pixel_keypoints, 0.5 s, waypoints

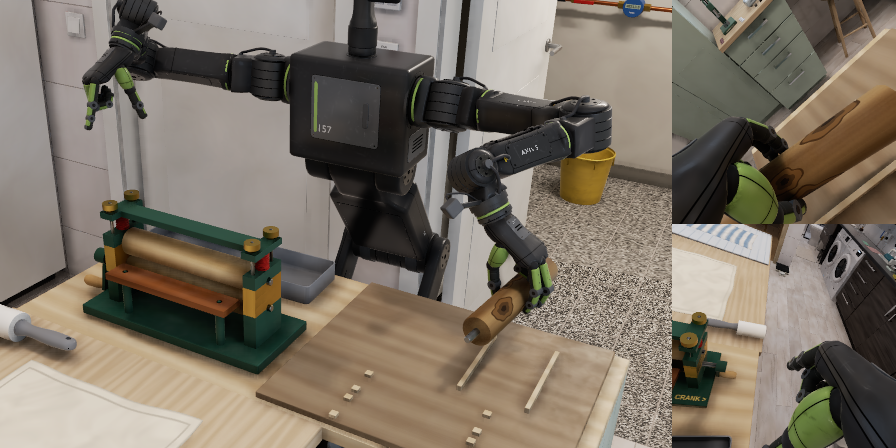R -432 -206 1575, 15 96 23, -74 26 -62, 71, tips 15 -12 123, 16 104 124, 6 44 74, -10 40 65, -21 39 59. L 293 123 1334, -3 90 43, -81 -28 52, 41, tips 16 -19 124, 24 -75 125, 6 -76 125, -10 -42 56, -22 -41 51. Base. Camera 1648, 3 -90 -42

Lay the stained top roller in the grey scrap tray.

R267249500t500500500i501502499m500500499r500500500l500500500 L610471540598557540611575536t505457483i498524493m499522492r500500500l500500500 B500500500
